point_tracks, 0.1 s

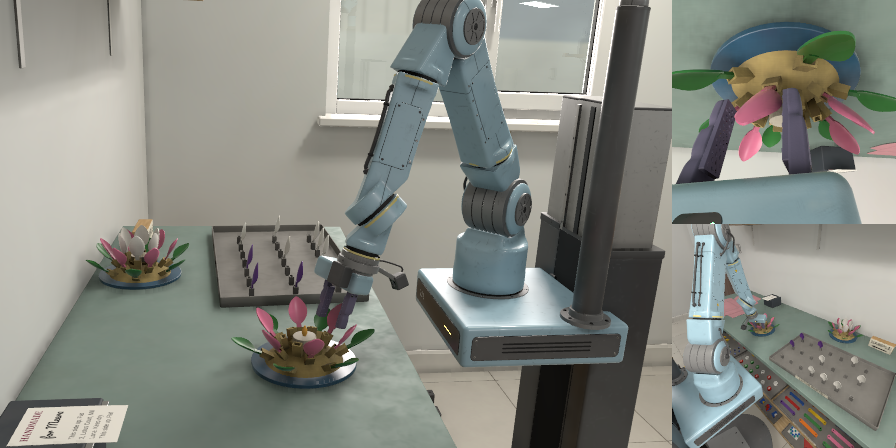R 7 159 1090, -30 95 11, 63 28 -72, 41. Base. Camera 508, 4 -96 -27
0: (361.2, 250.4, 1.077)
1: (327.7, 311.8, 1.112)
2: (351.1, 326.0, 1.068)
base: (0.000, 0.000, 0.000)

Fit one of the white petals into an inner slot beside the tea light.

0: (364.7, 244.2, 1.074)
1: (331.0, 306.0, 1.109)
2: (354.5, 320.0, 1.064)
